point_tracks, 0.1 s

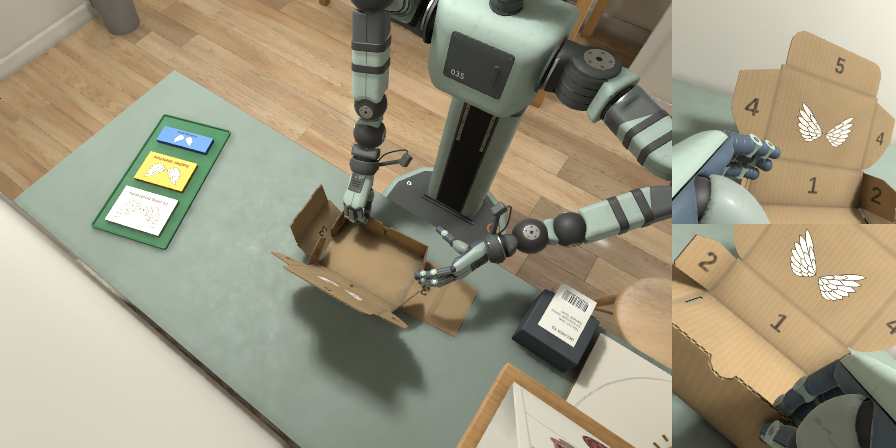R 70 -16 1121, 22 60 77, -52 74 -43, 0, tips 13 37 103, 17 46 104, 3 47 105, -10 47 101. L 192 60 994, -83 -22 52, 44 -83 35, 81, tips 12 19 99, 18 -95 101, 3 -95 103, -10 -96 99. Base. Camera 1878, -3 -48 -88
0: (355.7, 181.8, 1.028)
1: (367.2, 213.0, 1.125)
2: (363.0, 219.3, 1.116)
3: (0.013, 0.037, 0.103)
4: (0.017, 0.046, 0.104)
5: (0.003, 0.047, 0.105)
6: (-0.010, 0.047, 0.101)
10: (484.7, 267.0, 0.931)
11: (436.3, 231.6, 1.011)
12: (418.4, 272.8, 0.976)
13: (0.012, 0.019, 0.099)
14: (0.018, -0.095, 0.101)
15: (0.003, -0.095, 0.103)
16: (-0.010, -0.096, 0.099)
base: (0.000, 0.000, 0.000)

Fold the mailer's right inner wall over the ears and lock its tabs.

0: (355.7, 184.0, 1.036)
1: (367.2, 214.3, 1.133)
2: (363.0, 220.6, 1.124)
3: (0.018, 0.068, 0.083)
4: (0.016, 0.028, 0.094)
5: (0.004, 0.035, 0.099)
6: (-0.010, 0.044, 0.100)
10: (487.1, 272.0, 0.901)
11: (444.3, 238.6, 1.001)
12: (422.4, 278.6, 0.968)
13: (0.012, 0.014, 0.101)
14: (0.018, -0.089, 0.104)
15: (0.003, -0.090, 0.105)
16: (-0.010, -0.092, 0.102)
